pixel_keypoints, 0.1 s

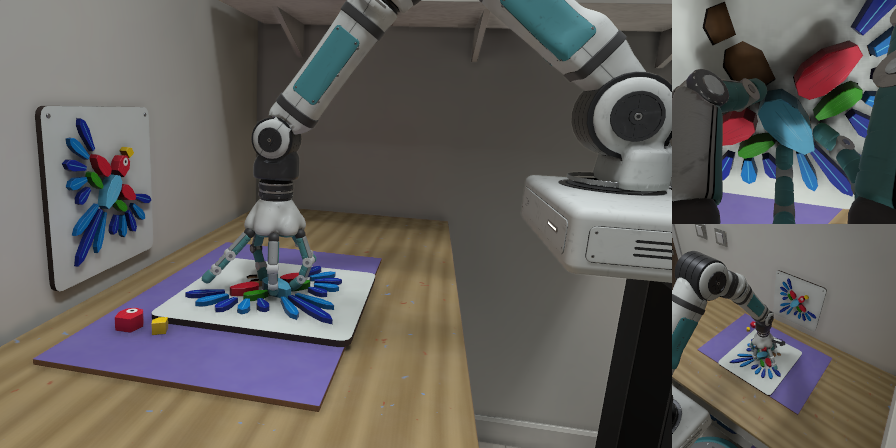R -111 100 907, -5 97 23, 64 21 -74, 58, tips 0 -37 147, 110 -36 132, 21 30 146, -21 30 147, -112 -37 130. Base. Camera 350, 5 -97 -23

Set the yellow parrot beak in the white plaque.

R439480499426568501451588496t500501500i503499497m500500500r500500500l500500500 B500500500
